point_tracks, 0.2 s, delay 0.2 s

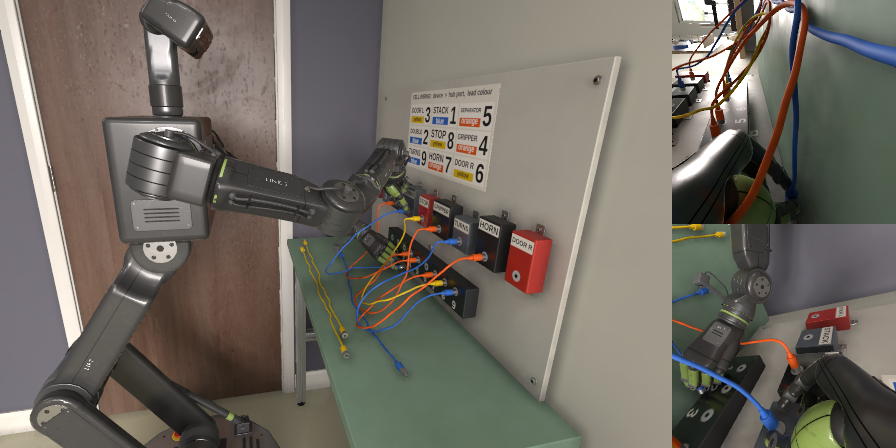R 197 -54 1104, 51 77 39, -26 -29 92, 11, tips 15 28 124, 16 65 125, 6 43 74, -10 41 66, -21 40 59. L 194 139 1234, 77 61 19, -8 -19 98, 1, tips 14 -36 125, 17 -59 126, 6 -44 67, -9 -40 59, -21 -40 54. Base. Camera 497, 2 -96 -29
0: (382.6, 172.0, 1.057)
1: (403.3, 206.3, 1.089)
2: (398.9, 203.8, 1.118)
3: (0.015, 0.028, 0.124)
4: (0.016, 0.065, 0.125)
5: (0.006, 0.043, 0.074)
6: (-0.010, 0.041, 0.066)
7: (-0.021, 0.040, 0.059)
10: (366.0, 243.1, 1.212)
11: (392.5, 263.6, 1.244)
12: (394.0, 265.5, 1.224)
13: (0.014, -0.036, 0.125)
14: (0.017, -0.059, 0.126)
15: (0.006, -0.044, 0.067)
16: (-0.009, -0.040, 0.059)
17: (-0.021, -0.040, 0.054)
base: (0.000, 0.000, 0.000)

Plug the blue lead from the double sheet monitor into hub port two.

0: (383.4, 172.8, 1.058)
1: (403.8, 207.4, 1.089)
2: (399.4, 204.9, 1.118)
4: (0.015, 0.065, 0.125)
7: (-0.021, 0.039, 0.060)
10: (363.2, 242.8, 1.211)
11: (389.8, 263.3, 1.243)
12: (391.2, 265.2, 1.223)
13: (0.016, -0.047, 0.121)
14: (0.017, -0.048, 0.122)
15: (0.006, -0.045, 0.063)
16: (-0.009, -0.041, 0.057)
17: (-0.021, -0.041, 0.052)
